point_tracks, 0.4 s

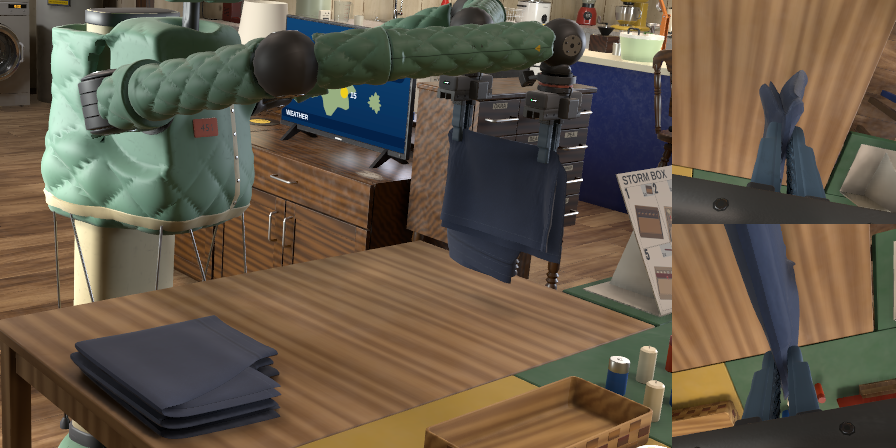R 391 -126 1915, -7 96 27, 75 -12 64, 8. L 250 -179 2070, -7 96 26, 75 -12 65, 7. Base. Camera 694, 7 -96 -27
0: (553.8, 90.7, 1.883)
1: (541.0, 155.7, 1.906)
2: (550.4, 154.5, 1.924)
10: (465.9, 73.8, 2.038)
11: (464.1, 133.2, 2.078)
12: (455.0, 134.1, 2.061)
base: (0.000, 0.000, 0.000)

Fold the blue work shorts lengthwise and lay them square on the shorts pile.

0: (553.1, 90.4, 1.881)
1: (540.7, 155.5, 1.904)
2: (549.6, 154.3, 1.921)
10: (465.1, 73.5, 2.036)
11: (463.2, 132.9, 2.076)
12: (454.4, 133.8, 2.060)
base: (-0.011, -0.047, 0.000)
